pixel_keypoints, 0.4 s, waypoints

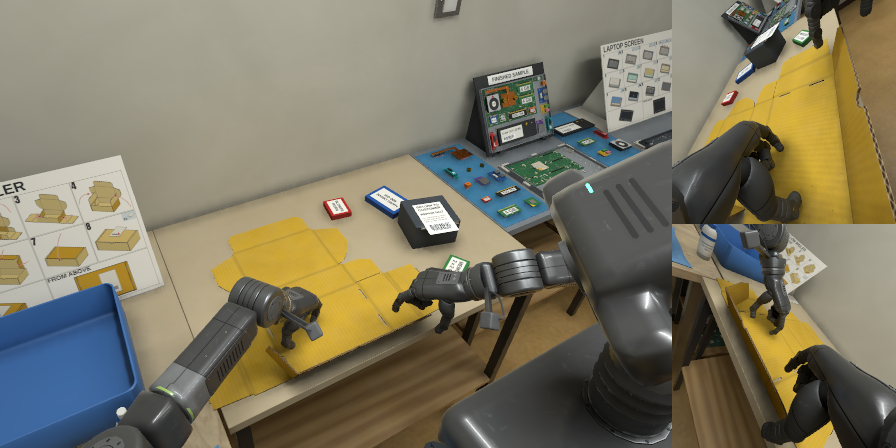R 161 184 893, -20 70 68, -90 -42 16, 52, tips 15 1 124, 15 92 125, 6 44 74, -10 40 66, -21 39 60. L -68 221 931, -3 75 66, -52 55 -65, 40, tips 14 -9 120, 15 -85 122, 6 -44 74, -10 -40 66, -22 -39 60. Base. Camera 1566, 2 -76 -65

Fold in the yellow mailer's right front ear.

R593587533588651531558630530t500500500i500501500m500500500r501500500l500500500 L464613511456687506474652512t501506500i500491500m500500500r500500501l500500500 B500500500
